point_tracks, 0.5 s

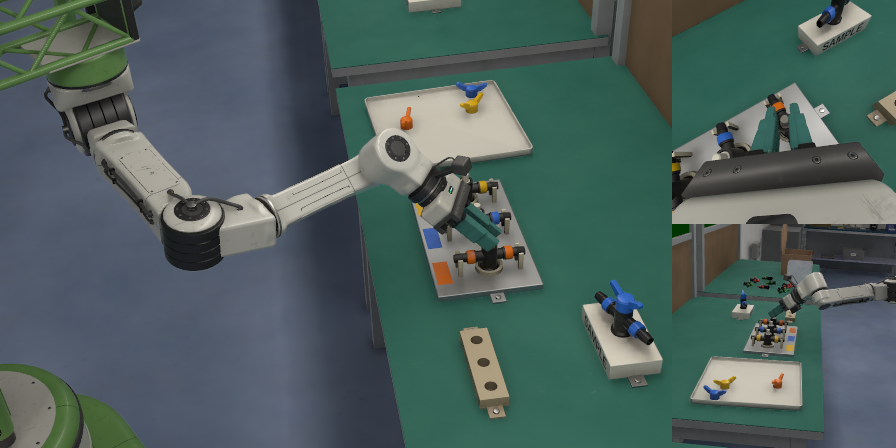R 259 22 1624, 78 60 18, -28 59 -76, 18. Base. Camera 1886, -8 -80 -60
0: (434.7, 192.8, 1.603)
1: (490.6, 229.2, 1.639)
2: (486.9, 242.9, 1.610)
base: (0.000, 0.000, 0.000)

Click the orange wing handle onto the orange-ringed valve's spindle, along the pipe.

0: (432.4, 177.0, 1.593)
1: (489.6, 209.4, 1.640)
2: (483.9, 231.7, 1.592)
